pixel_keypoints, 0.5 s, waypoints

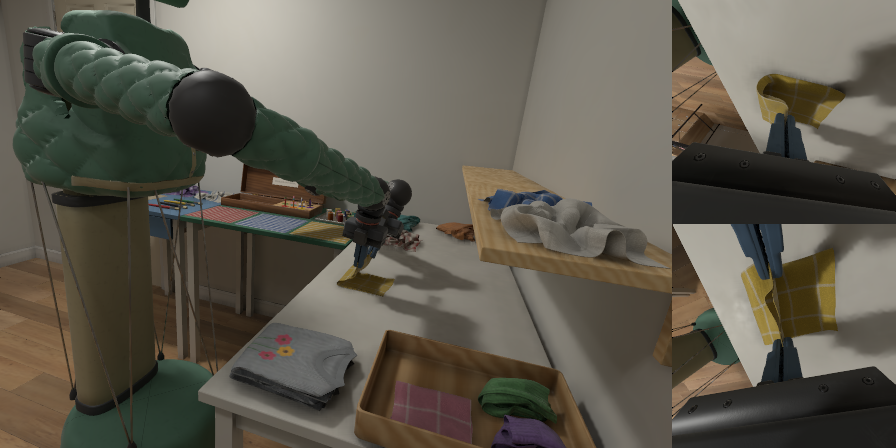R 65 109 1008, -15 90 40, 90 30 -33, 2. L 109 90 1090, -41 90 -16, 85 31 -43, 2. Base. Camera 1213, 8 -96 -25

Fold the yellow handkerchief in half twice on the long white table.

R547523487526569497535578496 L565510494547560498542558493 B500500500
